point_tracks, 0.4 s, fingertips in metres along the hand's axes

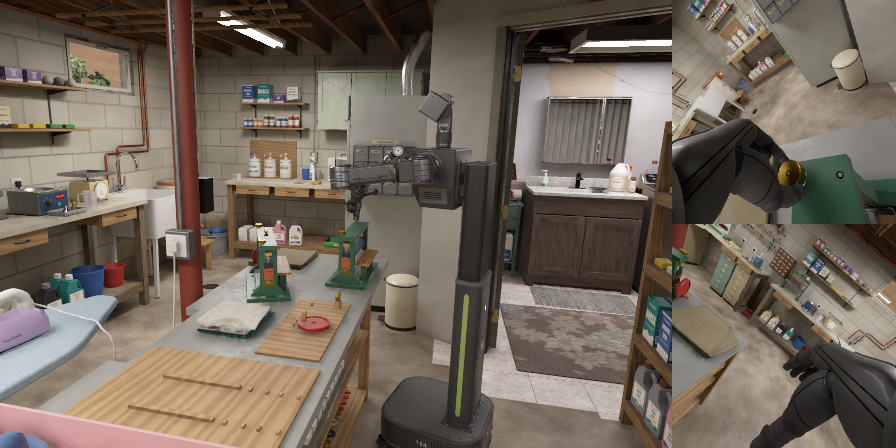R 211 -237 2545, -20 97 15, -97 -22 12, 80, tips 13 -7 104, 17 86 105, 3 85 105, -11 86 102, -23 85 87. L 95 -31 2243, -1 98 18, 27 18 -95, 15, tips 13 -19 104, 13 -55 106, 5 -38 52, -9 -36 47, -18 -35 43. Base. Camera 667, 2 -98 -20
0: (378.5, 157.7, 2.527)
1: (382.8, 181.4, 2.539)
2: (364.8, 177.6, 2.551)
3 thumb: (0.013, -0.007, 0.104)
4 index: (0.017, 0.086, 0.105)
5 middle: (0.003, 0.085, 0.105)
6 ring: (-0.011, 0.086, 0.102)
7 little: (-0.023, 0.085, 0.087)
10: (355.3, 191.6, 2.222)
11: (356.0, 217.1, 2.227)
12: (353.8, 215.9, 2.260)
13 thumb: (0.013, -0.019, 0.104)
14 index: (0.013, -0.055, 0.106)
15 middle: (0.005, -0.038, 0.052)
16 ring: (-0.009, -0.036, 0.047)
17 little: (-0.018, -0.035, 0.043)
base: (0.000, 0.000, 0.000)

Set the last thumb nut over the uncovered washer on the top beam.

0: (378.4, 157.7, 2.528)
1: (382.7, 181.5, 2.539)
2: (364.6, 177.6, 2.552)
3 thumb: (0.013, -0.008, 0.104)
5 middle: (0.003, 0.086, 0.105)
6 ring: (-0.011, 0.087, 0.102)
10: (355.6, 192.0, 2.216)
11: (356.5, 217.7, 2.219)
12: (353.9, 216.3, 2.257)
13 thumb: (0.013, -0.015, 0.104)
14 index: (0.013, -0.059, 0.105)
